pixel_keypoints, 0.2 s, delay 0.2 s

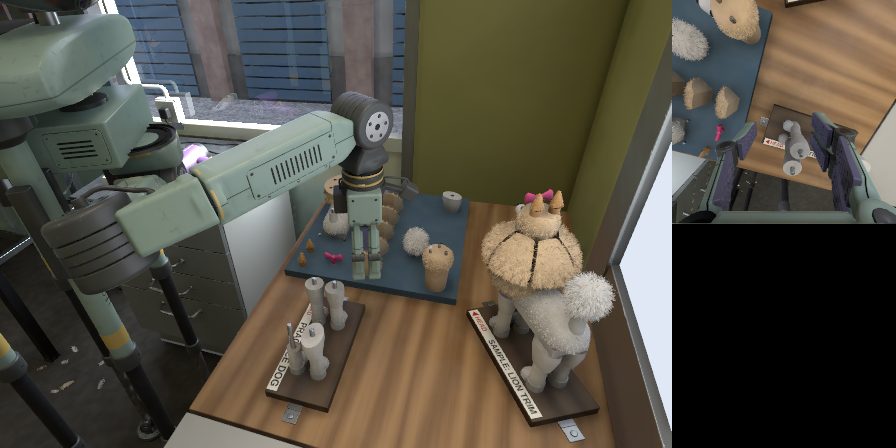R 51 55 737, 6 82 57, 0 57 -82, 68. Base. Camera 631, -7 -82 -57

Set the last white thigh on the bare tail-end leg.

R555424596549488583562527593
